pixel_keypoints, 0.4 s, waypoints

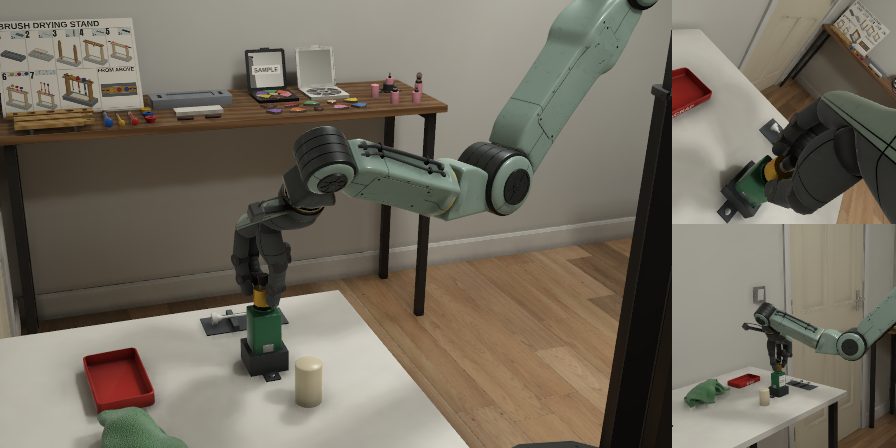R -108 97 1264, -3 93 36, -58 -31 75, 31, tips 19 31 149, 31 81 150, 8 81 150, -13 48 79. Camera 685, 2 -93 -37

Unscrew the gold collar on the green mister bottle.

R427483499434604501421586500t500500500m500500500r500500499
